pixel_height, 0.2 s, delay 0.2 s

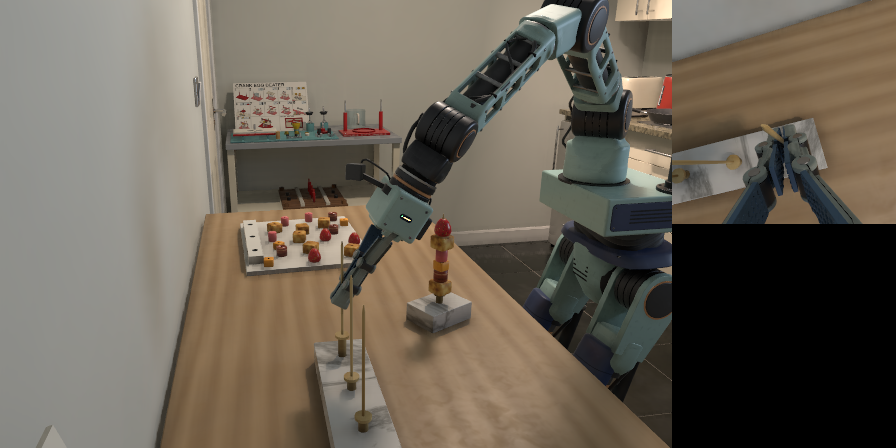R 7 365 787, -52 85 -7, -14 -1 99, 3. Base. Camera 504, 0 31 95, 100 1 0

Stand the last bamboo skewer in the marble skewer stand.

R343299128500500500497
